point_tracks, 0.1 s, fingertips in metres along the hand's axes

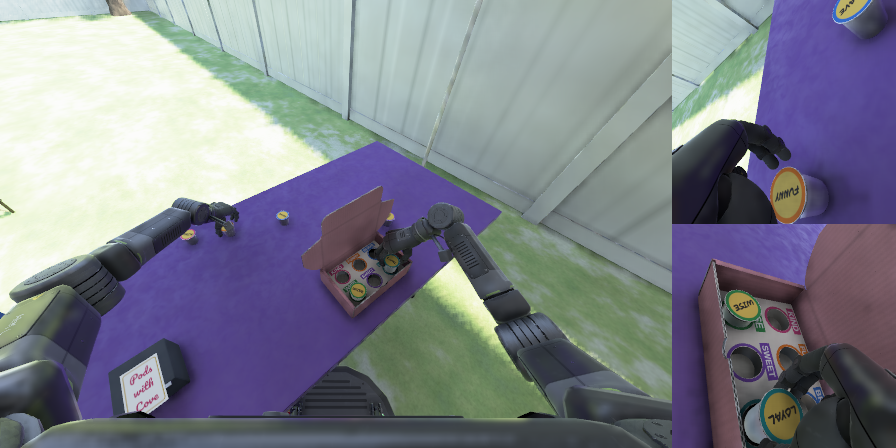R 177 119 715, 0 66 75, -100 -3 2, 38, tips 15 19 124, 24 72 125, 6 71 125, -10 43 56, -22 42 51. L -411 7 848, -25 57 78, -31 72 -62, 67, tips 15 -6 124, 24 -88 125, 6 -88 125, -10 -40 66, -21 -39 60. Base. Head 0 49. Camera 1452, 0 -66 -76
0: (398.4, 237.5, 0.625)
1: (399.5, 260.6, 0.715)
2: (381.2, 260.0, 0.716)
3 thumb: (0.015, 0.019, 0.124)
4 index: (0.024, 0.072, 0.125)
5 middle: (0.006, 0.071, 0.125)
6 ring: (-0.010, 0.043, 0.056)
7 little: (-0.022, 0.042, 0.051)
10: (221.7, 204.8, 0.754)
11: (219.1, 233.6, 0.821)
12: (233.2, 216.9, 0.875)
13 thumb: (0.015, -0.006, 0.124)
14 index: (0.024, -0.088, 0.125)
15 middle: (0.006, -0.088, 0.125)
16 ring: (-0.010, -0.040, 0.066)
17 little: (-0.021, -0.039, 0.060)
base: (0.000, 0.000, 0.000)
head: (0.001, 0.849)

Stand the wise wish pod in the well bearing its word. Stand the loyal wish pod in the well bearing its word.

0: (397.7, 240.9, 0.635)
1: (396.5, 263.2, 0.725)
2: (383.0, 262.7, 0.726)
3 thumb: (0.016, 0.027, 0.123)
4 index: (0.022, 0.066, 0.124)
5 middle: (0.006, 0.068, 0.124)
6 ring: (-0.011, 0.043, 0.056)
7 little: (-0.021, 0.041, 0.052)
10: (222.1, 205.7, 0.758)
11: (219.5, 234.3, 0.824)
12: (233.5, 217.6, 0.879)
13 thumb: (0.015, -0.005, 0.124)
15 middle: (0.006, -0.087, 0.125)
17 little: (-0.021, -0.039, 0.059)
